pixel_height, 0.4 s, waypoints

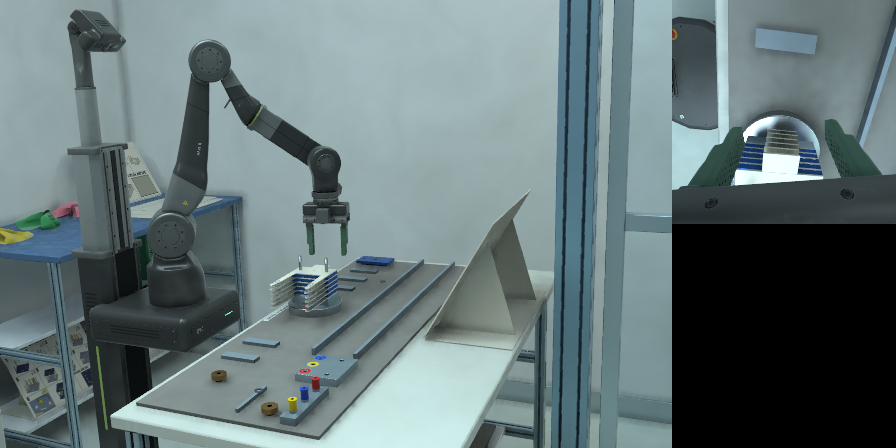R -40 450 1796, 0 100 -1, 97 0 -23, 72. Base. Camera 585, -1 21 98, 100 4 0

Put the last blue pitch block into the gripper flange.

R344246116501449500500 B500500500
